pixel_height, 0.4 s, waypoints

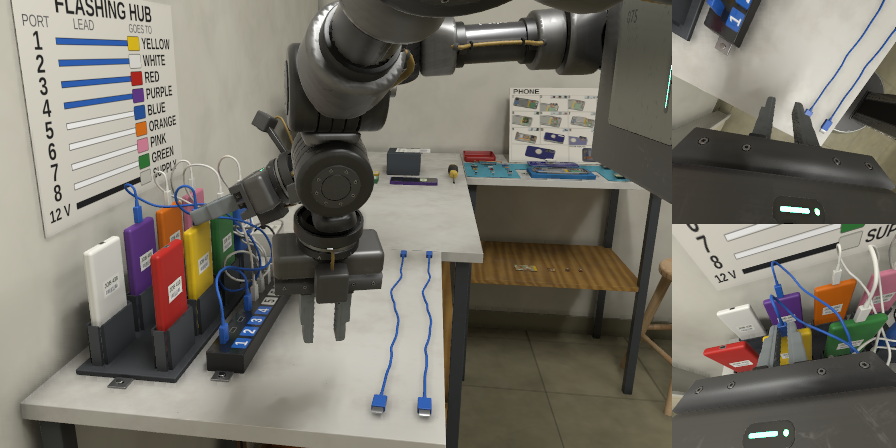R -187 217 810, -90 40 15, 16 0 99, 11. L -15 300 616, -5 95 31, 99 0 15, 25. Base. Camera 394, 0 28 96, 100 0 0

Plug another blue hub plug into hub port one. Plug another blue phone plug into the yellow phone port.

R202215174500500497489 L321328093500500500500 B500500500
